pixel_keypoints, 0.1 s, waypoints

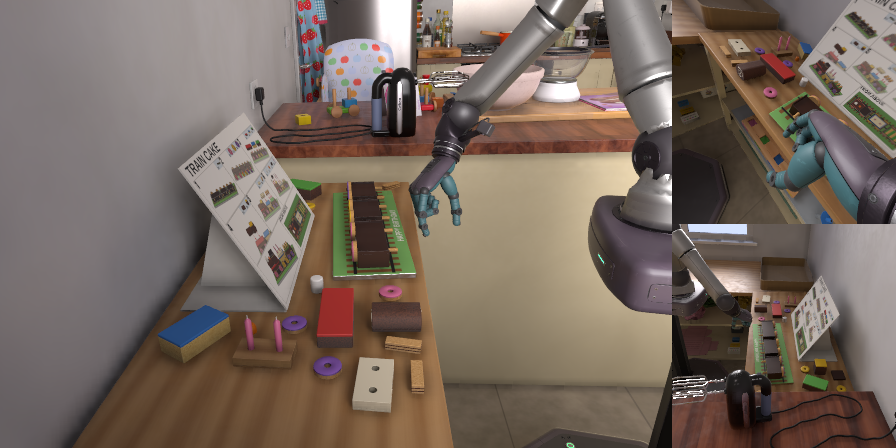R 213 1 1032, 23 96 15, -89 27 -37, 40, tips 15 9 125, 15 85 126, 6 44 74, -10 40 66, -22 39 60. Base. Camera 494, -4 -91 -40

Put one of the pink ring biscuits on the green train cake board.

R551443419584524424562543403t500497500i500502500m500500500r500500500l500500501
